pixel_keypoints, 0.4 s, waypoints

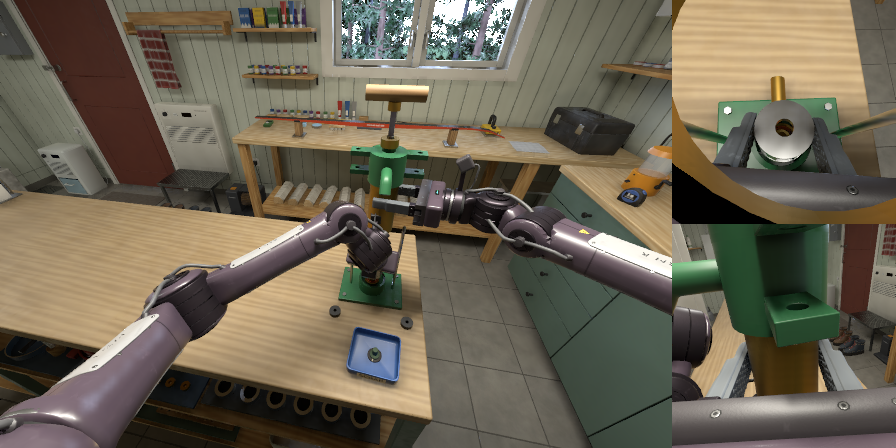R 100 -61 546, -93 -18 33, 37 -56 74, 58. L 101 105 674, 19 27 94, 95 19 -24, 50. Base. Camera 588, 0 -80 -61

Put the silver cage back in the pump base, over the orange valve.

R604466489541464497549442483 L534551516547564515525556511 B500500500
